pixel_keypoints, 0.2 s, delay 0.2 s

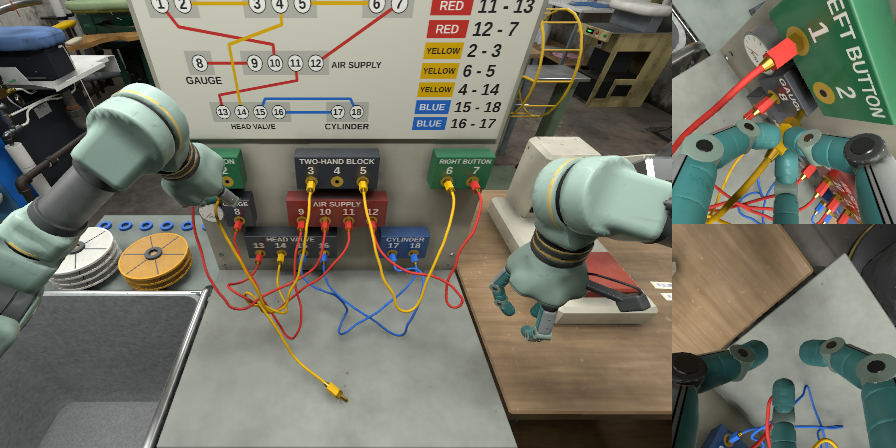R 291 141 505, 13 72 68, -93 32 -16, 28, tips 0 -22 147, 19 11 147, -19 11 147. L -211 -52 588, 0 21 98, 0 -98 21, 7, tips 0 8 143, 10 -5 144, -13 -6 145. Base. Head 0 40. Camera 1535, 0 -76 -65

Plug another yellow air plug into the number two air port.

R711561500700626500673645499t500500500i500500500m500501500 L350443517382443513382460524t499500500i480502489m525505484 B500500500
